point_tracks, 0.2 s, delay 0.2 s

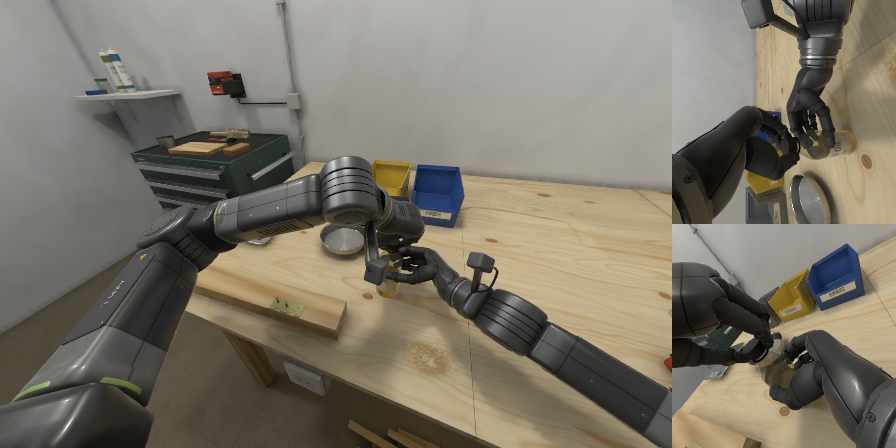R 128 93 506, -85 10 52, 39 -56 73, 45, tips 15 17 124, 21 77 125, 5 78 126, -12 75 122, -28 83 110. L 117 36 470, -2 39 92, -99 13 -8, 18, tips 23 -30 123, 23 -67 126, 5 -60 125, -11 -43 56, -22 -42 51. Camera 469, -6 -81 -58
0: (450.7, 263.8, 0.443)
1: (388.4, 274.6, 0.482)
2: (394.2, 254.4, 0.530)
3: (0.015, 0.017, 0.124)
4: (0.021, 0.077, 0.125)
5: (0.005, 0.078, 0.126)
6: (-0.012, 0.075, 0.122)
7: (-0.028, 0.083, 0.110)
10: (409.4, 216.0, 0.360)
11: (381.7, 241.4, 0.468)
12: (399.4, 238.8, 0.472)
13: (0.023, -0.030, 0.123)
14: (0.023, -0.067, 0.126)
15: (0.005, -0.060, 0.125)
16: (-0.011, -0.043, 0.056)
17: (-0.022, -0.042, 0.051)

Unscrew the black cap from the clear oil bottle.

0: (450.1, 265.6, 0.447)
1: (389.1, 274.0, 0.492)
2: (393.7, 258.6, 0.529)
3: (0.017, 0.067, 0.102)
4: (0.021, 0.050, 0.118)
5: (0.005, 0.055, 0.118)
6: (-0.012, 0.066, 0.120)
7: (-0.028, 0.084, 0.110)
10: (414.6, 200.0, 0.378)
11: (387.2, 243.5, 0.463)
12: (396.3, 237.7, 0.476)
13: (0.027, -0.032, 0.122)
14: (0.021, -0.070, 0.127)
15: (0.005, -0.061, 0.125)
16: (-0.010, -0.043, 0.056)
17: (-0.021, -0.041, 0.051)
